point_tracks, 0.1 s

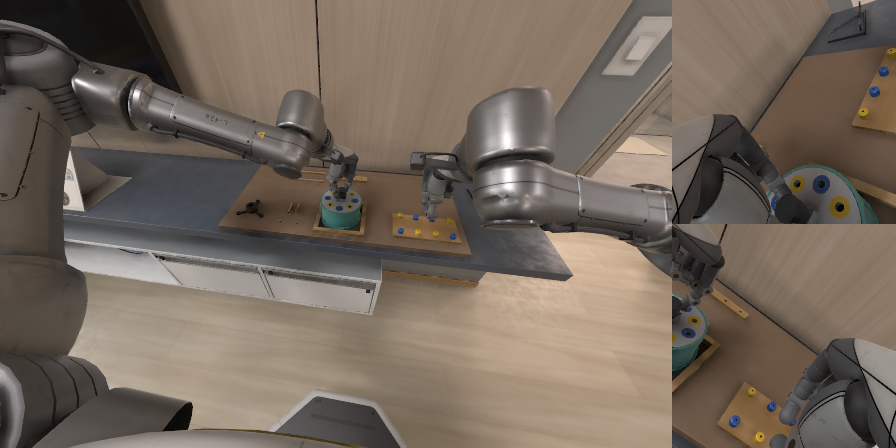R 190 -35 473, 0 70 72, 15 -71 69, 3, tips 17 37 122, 18 65 124, 7 47 80, -11 43 71. L 15 -91 598, -2 71 71, -66 52 -54, 11, tips 15 -31 133, 16 -68 135, 7 -49 68, -11 -47 60. Base. Head 9 45. Camera 481, 0 -70 -71
0: (445.1, 154.1, 0.387)
1: (425.6, 209.9, 0.465)
2: (424.2, 202.8, 0.481)
3: (0.017, 0.037, 0.122)
4: (0.018, 0.065, 0.124)
5: (0.007, 0.047, 0.080)
6: (-0.011, 0.043, 0.071)
10: (342.8, 146.3, 0.514)
11: (337.0, 191.5, 0.590)
12: (344.4, 186.5, 0.607)
13: (0.015, -0.031, 0.133)
14: (0.016, -0.068, 0.135)
15: (0.007, -0.049, 0.068)
16: (-0.011, -0.047, 0.060)
base: (0.000, 0.000, 0.000)
head: (0.154, 0.789)

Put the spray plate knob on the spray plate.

0: (444.9, 154.0, 0.388)
1: (425.5, 209.8, 0.465)
2: (424.2, 202.8, 0.481)
10: (342.4, 146.6, 0.514)
11: (337.2, 190.1, 0.596)
12: (343.9, 188.2, 0.602)
13: (0.013, -0.044, 0.130)
14: (0.018, -0.055, 0.131)
15: (0.007, -0.048, 0.068)
